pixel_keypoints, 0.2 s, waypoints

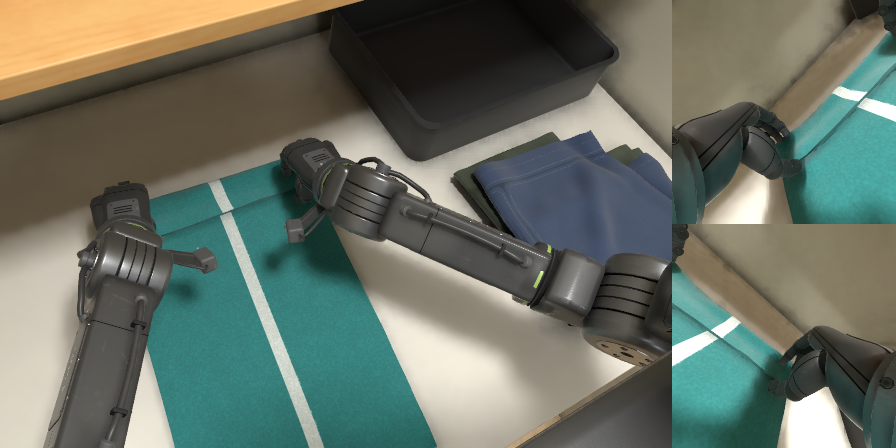R -59 -55 866, -26 29 92, -40 -90 17, 14, tips 13 20 104, 13 58 106, 5 36 62, -8 33 56, -18 33 50. L -247 1 802, -20 27 94, 24 95 -22, 35, tips 13 -16 104, 18 -63 105, 3 -63 105, -11 -64 102, -23 -65 92. Base. Camera 737, 13 -53 -84

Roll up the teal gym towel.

R467346489458440481445404487t500500500i500499500m500500500r500501500l500500500 L293418488313518478305455490t500501500i500499500m500499500r500499500l500499500 B500500500
